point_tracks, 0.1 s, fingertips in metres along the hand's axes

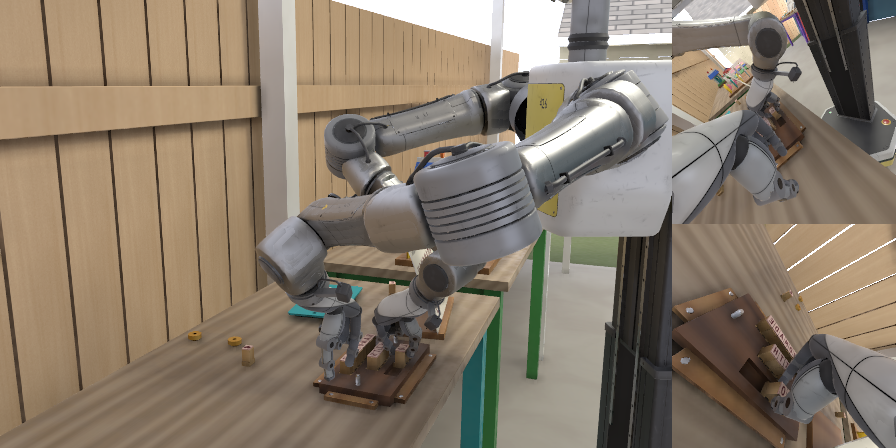R 124 242 1241, 19 80 56, -90 -9 42, 9, tips 15 32 134, 17 66 136, 7 49 68, -11 47 60. L 7 223 1016, 0 98 21, -52 18 -83, 24, tips 14 -23 134, 17 -79 135, 7 -47 80, -11 -43 71. Base. Camera 543, -1 -98 -21
0: (390.6, 302.8, 1.173)
1: (406.4, 349.7, 1.234)
2: (392.3, 347.2, 1.247)
3 thumb: (0.015, 0.032, 0.134)
4 index: (0.017, 0.066, 0.136)
5 middle: (0.007, 0.049, 0.068)
6 ring: (-0.011, 0.047, 0.060)
10: (339.1, 291.2, 0.990)
11: (332.0, 368.8, 0.997)
12: (346.4, 358.6, 1.034)
13 thumb: (0.014, -0.023, 0.134)
14 index: (0.017, -0.079, 0.135)
15 middle: (0.007, -0.047, 0.080)
16 ring: (-0.011, -0.043, 0.071)
base: (0.000, 0.000, 0.000)

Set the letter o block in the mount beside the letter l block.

0: (392.1, 303.3, 1.173)
1: (408.0, 350.1, 1.234)
2: (393.4, 347.5, 1.247)
3 thumb: (0.015, 0.031, 0.134)
4 index: (0.017, 0.067, 0.136)
10: (339.1, 291.0, 0.990)
11: (332.0, 368.7, 0.997)
12: (346.5, 358.4, 1.034)
13 thumb: (0.014, -0.022, 0.134)
